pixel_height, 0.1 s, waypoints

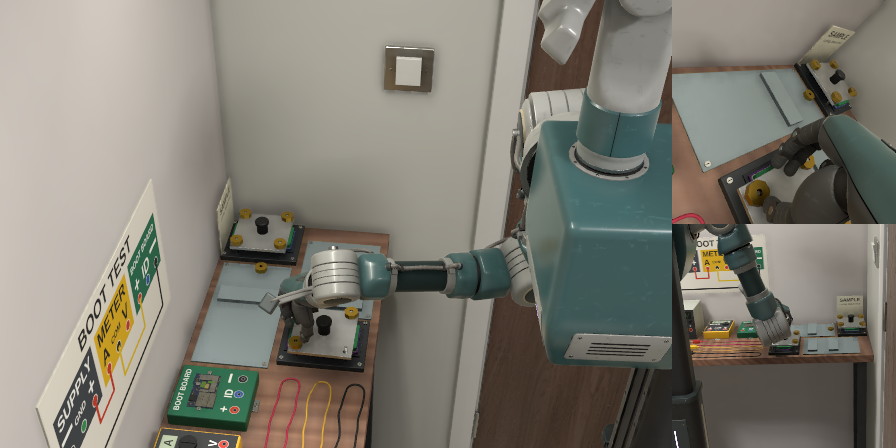R -63 1059 1059, 0 100 1, -45 -1 89, 28, tips 15 27 124, 24 69 126, 7 70 125, -10 40 66, -21 39 60. Base. Camera 1108, 0 62 79, 100 0 0

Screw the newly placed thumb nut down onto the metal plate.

R293334049501500501505t499495500i500501500r500500499l500500500 B500500500
